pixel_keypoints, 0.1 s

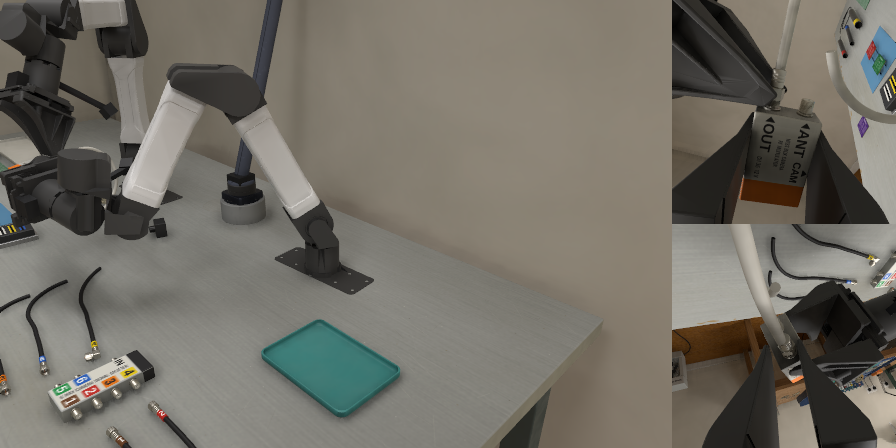R -497 -122 928, -5 98 -19, 90 -4 -44, 22. L -501 -91 911, -81 -34 47, -7 86 50, 44. Camera 495, 0 -91 -42

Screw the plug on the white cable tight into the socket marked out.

R247303484212390494227400504 L251452500214441498208398503
